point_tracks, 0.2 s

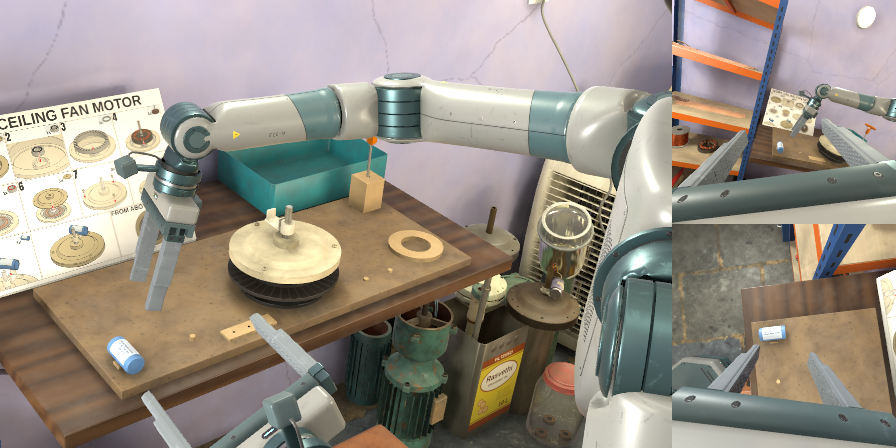R -291 98 1402, -30 90 31, -42 -42 81, 84. L -135 151 968, -54 -39 75, 78 -56 28, 128. Base. Camera 920, 10 -87 -48
0: (164.8, 216.1, 1.365)
1: (154.4, 303.1, 1.360)
2: (137.5, 271.3, 1.443)
10: (262.5, 427.4, 0.879)
11: (264.0, 323.7, 0.989)
12: (149.7, 407.6, 0.948)
base: (0.000, 0.000, 0.000)

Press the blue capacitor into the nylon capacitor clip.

0: (152.5, 250.2, 1.353)
1: (142.3, 338.3, 1.346)
2: (112.4, 304.0, 1.417)
10: (262.4, 427.8, 0.879)
11: (264.0, 324.0, 0.989)
12: (149.5, 407.7, 0.948)
